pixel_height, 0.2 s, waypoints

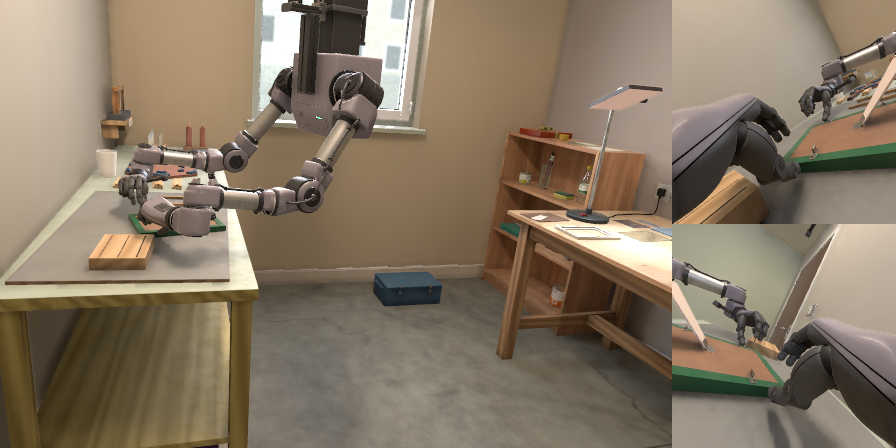R -579 440 1506, 27 70 -67, 0 -69 -72, 41, tips 15 19 124, 23 74 126, 5 75 125, -11 40 66, -27 38 60. L -473 441 1335, -47 69 54, 65 69 -32, 41, tips 15 -19 125, 23 -75 125, 5 -74 125, -11 -40 66, -27 -38 60. Base. Camera 496, 2 29 96, 100 -8 0

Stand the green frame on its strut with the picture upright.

R132202062501500500499t500501500i500500500m500500500r500500500l500500500 L147221060499500499499t500500499i500500500m500500500r500500500l500500500 B500500500
